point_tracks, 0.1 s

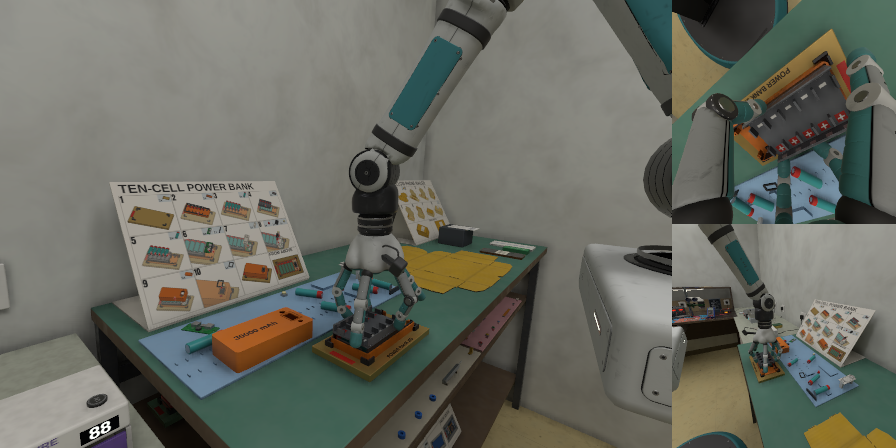R 71 161 590, 3 98 18, -76 -10 64, 77, tips 0 -46 147, 100 -32 139, 27 37 147, -27 38 147, -105 -35 136. Base. Camera 305, 3 -99 -16
0: (374.1, 247.8, 0.568)
1: (398.2, 320.7, 0.559)
2: (353.0, 305.8, 0.621)
3: (0.000, -0.046, 0.147)
4: (0.100, -0.032, 0.139)
5: (0.027, 0.037, 0.147)
6: (-0.027, 0.038, 0.147)
7: (-0.105, -0.035, 0.136)
base: (0.000, 0.000, 0.000)

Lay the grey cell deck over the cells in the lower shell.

0: (374.1, 247.7, 0.568)
1: (399.6, 321.0, 0.557)
2: (351.7, 305.3, 0.623)
3: (0.000, -0.050, 0.147)
5: (0.029, 0.040, 0.147)
6: (-0.029, 0.040, 0.147)
7: (-0.106, -0.035, 0.136)
